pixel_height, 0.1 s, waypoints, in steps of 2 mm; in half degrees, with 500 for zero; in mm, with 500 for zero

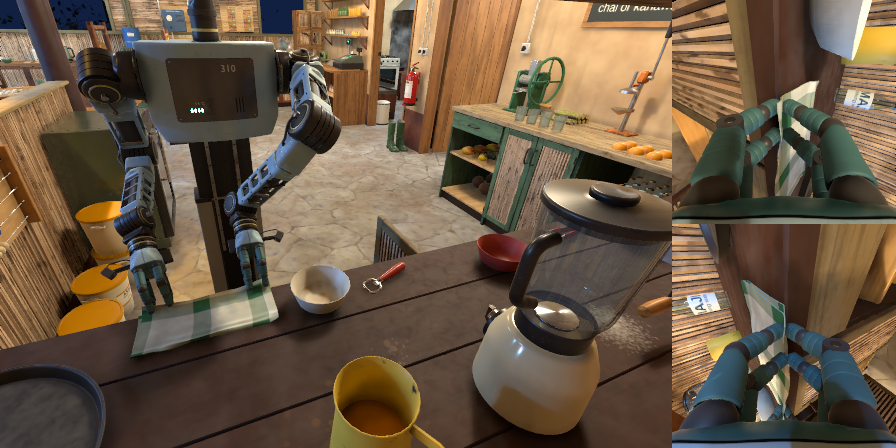R -377 530 551, 47 52 -71, -20 85 49, 0, tips 18 -6 132, 19 7 132, -19 10 130, -19 -2 130. L -178 526 624, 30 53 -79, 20 -84 -50, 0, tips 19 6 132, 19 -10 132, -19 -10 132, -19 6 132. Camera 1400, 1 50 87, 100 -2 0

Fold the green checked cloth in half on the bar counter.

R159304435500500500501t500534475i500457462m500460469r500538465 L256282436501500500501t500492496i500513494m500513494r500489495
